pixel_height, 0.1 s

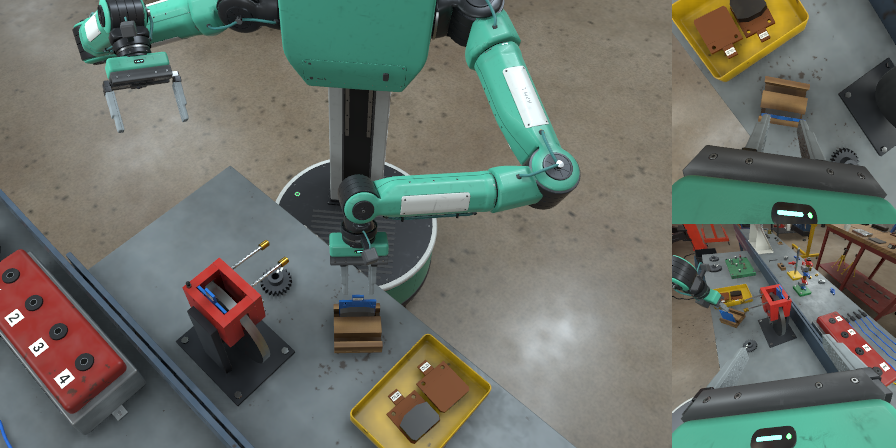R -350 853 821, 27 53 -80, -87 -22 -44, 110. L 40 1103 599, 1 93 -38, -100 0 -2, 41. Base. Camera 1228, 0 83 56, 100 0 0

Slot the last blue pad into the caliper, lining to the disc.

R152119376 L357293109501500499500 B500500500
